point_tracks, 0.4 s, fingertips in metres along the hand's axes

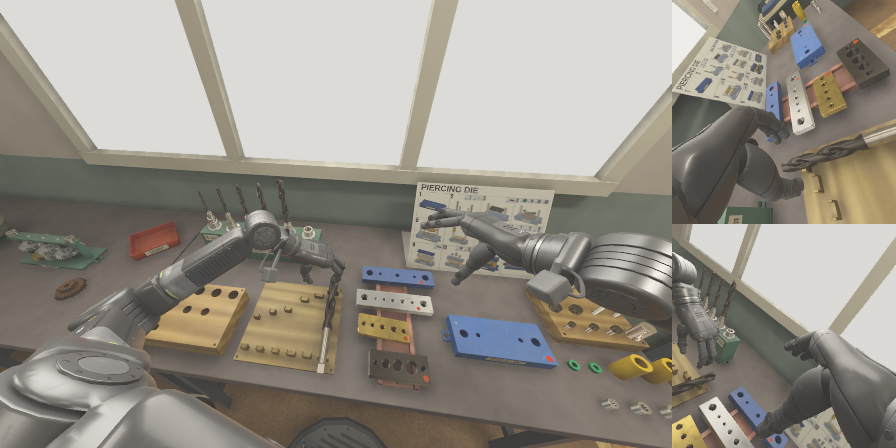R 205 52 434, -35 44 82, -32 -88 34, 96, tips 15 -12 123, 21 106 124, 4 106 125, -13 107 122, -28 104 102. L -34 147 605, 9 71 70, -99 13 0, 56, tips 15 -11 125, 23 -82 125, 6 -81 125, -10 -40 66, -21 -39 60. Base. Head 21 41. Camera 626, 0 -76 -66
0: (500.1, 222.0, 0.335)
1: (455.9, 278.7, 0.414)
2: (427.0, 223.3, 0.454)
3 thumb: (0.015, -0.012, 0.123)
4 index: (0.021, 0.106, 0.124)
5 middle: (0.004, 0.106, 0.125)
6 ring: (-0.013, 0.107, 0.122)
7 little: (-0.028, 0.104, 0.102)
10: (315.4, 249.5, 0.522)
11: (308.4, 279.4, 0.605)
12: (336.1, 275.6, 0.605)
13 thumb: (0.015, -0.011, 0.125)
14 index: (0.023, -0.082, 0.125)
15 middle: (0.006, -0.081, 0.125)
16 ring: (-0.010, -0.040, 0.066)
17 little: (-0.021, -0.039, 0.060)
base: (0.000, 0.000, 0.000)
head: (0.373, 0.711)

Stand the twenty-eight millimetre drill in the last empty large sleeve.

0: (500.3, 221.9, 0.335)
1: (456.1, 278.7, 0.414)
2: (427.1, 223.3, 0.454)
10: (327.0, 273.3, 0.529)
11: (317.5, 299.0, 0.611)
12: (339.5, 301.1, 0.606)
13 thumb: (0.015, -0.019, 0.125)
14 index: (0.024, -0.074, 0.125)
15 middle: (0.006, -0.073, 0.125)
head: (0.375, 0.711)
